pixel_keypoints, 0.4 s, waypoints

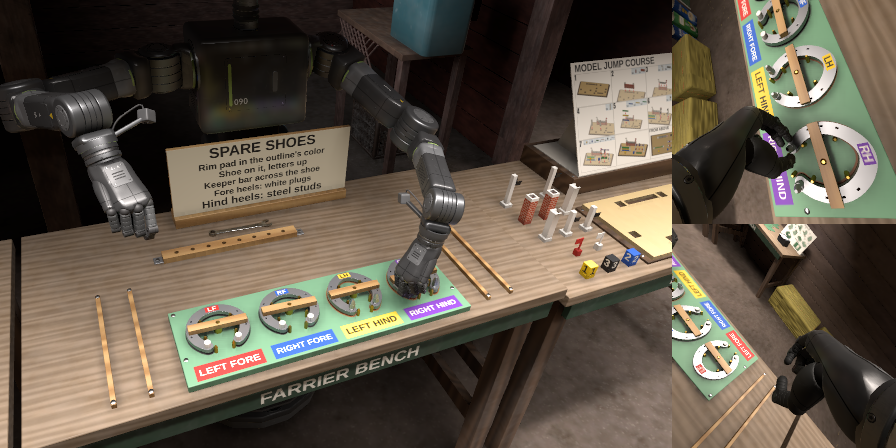R -347 17 989, -7 80 59, 69 46 -55, 10, tips 17 29 106, 17 65 108, 7 43 74, -10 40 66, -22 39 59. L 181 141 1298, 21 61 76, 72 -62 30, 18, tips 15 -31 124, 24 -63 126, 6 -63 125, -10 -41 64, -22 -39 59. Base. Camera 920, 7 -81 -59

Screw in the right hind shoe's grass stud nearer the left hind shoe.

R294426500t500500500i500500500m500500500r500500500l500500500 L590553492576580502578598498t500500500i500499500m500501500r500501502l500500500 B500500500
